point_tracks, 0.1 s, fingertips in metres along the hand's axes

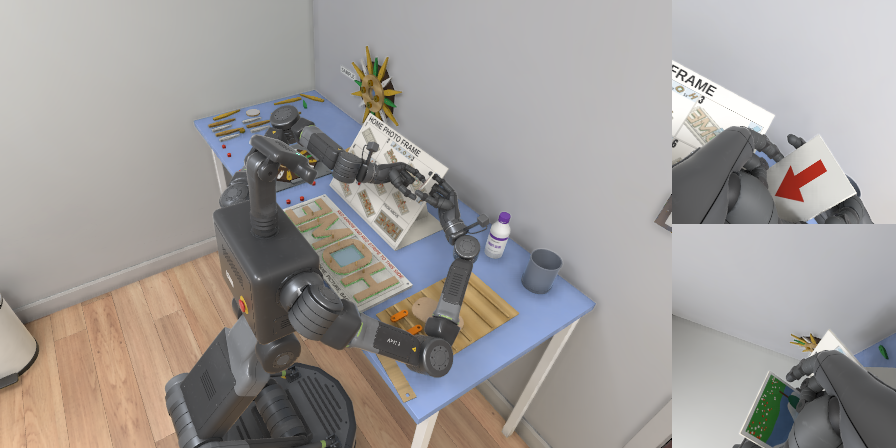R 260 -115 1286, -79 -61 5, 49 -57 65, 60, tips 15 -5 124, 15 99 125, 6 43 71, -10 40 63, -22 40 55. L 240 -105 1308, 78 63 -6, -50 57 -65, 47, tips 15 -5 124, 15 -90 125, 6 -45 62, -10 -42 56, -22 -42 51. Base. Camera 1068, 0 -75 -66
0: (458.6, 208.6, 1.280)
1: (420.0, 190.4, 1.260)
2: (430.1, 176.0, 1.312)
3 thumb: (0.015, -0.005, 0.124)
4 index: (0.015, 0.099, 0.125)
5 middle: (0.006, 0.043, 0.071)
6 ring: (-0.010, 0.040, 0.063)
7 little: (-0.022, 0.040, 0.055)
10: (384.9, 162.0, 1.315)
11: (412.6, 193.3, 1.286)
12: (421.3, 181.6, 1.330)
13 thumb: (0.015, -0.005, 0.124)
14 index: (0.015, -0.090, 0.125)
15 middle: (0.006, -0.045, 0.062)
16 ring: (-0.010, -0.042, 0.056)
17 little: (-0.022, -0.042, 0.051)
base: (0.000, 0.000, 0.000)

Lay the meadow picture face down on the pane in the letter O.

0: (458.6, 208.6, 1.279)
1: (420.0, 190.5, 1.259)
2: (430.2, 176.0, 1.312)
5 middle: (0.006, 0.044, 0.074)
6 ring: (-0.010, 0.040, 0.064)
7 little: (-0.021, 0.039, 0.058)
10: (384.9, 161.9, 1.315)
11: (413.6, 191.8, 1.292)
12: (420.3, 182.8, 1.325)
13 thumb: (0.015, -0.018, 0.124)
14 index: (0.016, -0.077, 0.125)
17 little: (-0.022, -0.041, 0.051)
